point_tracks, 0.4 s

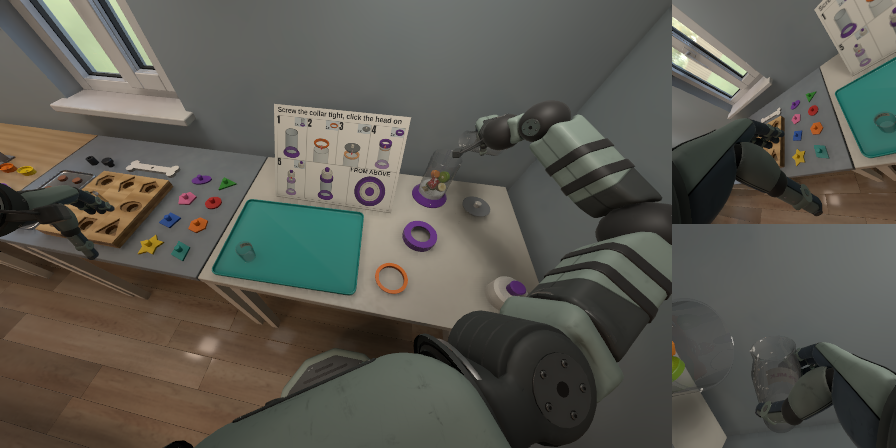R 422 -236 650, 44 27 86, 7 -96 27, 49, tips 13 8 104, 17 69 105, 3 70 105, -10 68 102. L -403 8 380, 0 58 81, 34 76 -55, 81, tips 13 10 103, 18 -89 104, 3 -89 105, -11 -90 102. Base. Head -20 54. Camera 612, 0 -59 -81
0: (485.9, 113.1, 0.547)
1: (481.6, 152.0, 0.641)
2: (479.1, 131.5, 0.659)
3: (0.013, 0.008, 0.104)
4: (0.017, 0.069, 0.105)
5: (0.003, 0.070, 0.105)
6: (-0.010, 0.068, 0.102)
10: (14.9, 174.2, 0.282)
11: (89.9, 252.8, 0.352)
12: (104.1, 206.5, 0.407)
13: (0.013, 0.010, 0.103)
14: (0.018, -0.089, 0.104)
15: (0.003, -0.089, 0.105)
16: (-0.011, -0.090, 0.102)
base: (0.000, 0.000, 0.000)
head: (-0.350, 0.943)

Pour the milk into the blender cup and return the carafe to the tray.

0: (492.3, 104.9, 0.485)
1: (471.1, 150.0, 0.589)
2: (470.8, 133.1, 0.605)
3: (0.014, 0.033, 0.100)
4: (0.017, 0.056, 0.103)
5: (0.003, 0.062, 0.104)
6: (-0.010, 0.065, 0.102)
10: (14.4, 174.5, 0.282)
11: (89.5, 252.9, 0.352)
12: (103.8, 206.7, 0.407)
